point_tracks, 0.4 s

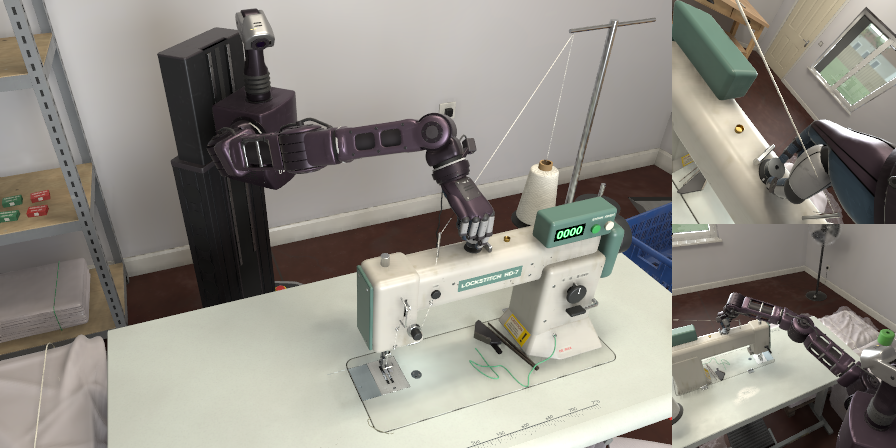R 243 28 1002, 4 83 55, 55 44 -71, 11, tips 13 22 104, 13 54 105, 6 37 56, -9 35 49, -18 34 45. Camera 876, -2 -82 -57
0: (478.3, 179.2, 0.936)
1: (465.5, 234.5, 1.013)
2: (478.2, 242.6, 0.991)
3: (0.013, 0.022, 0.104)
4: (0.013, 0.054, 0.105)
5: (0.006, 0.037, 0.056)
6: (-0.009, 0.035, 0.049)
7: (-0.018, 0.034, 0.045)

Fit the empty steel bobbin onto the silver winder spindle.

0: (477.7, 182.7, 0.941)
1: (467.1, 238.9, 1.014)
2: (475.2, 244.1, 1.000)
3: (0.012, 0.026, 0.103)
4: (0.014, 0.046, 0.103)
5: (0.006, 0.037, 0.055)
7: (-0.017, 0.034, 0.044)
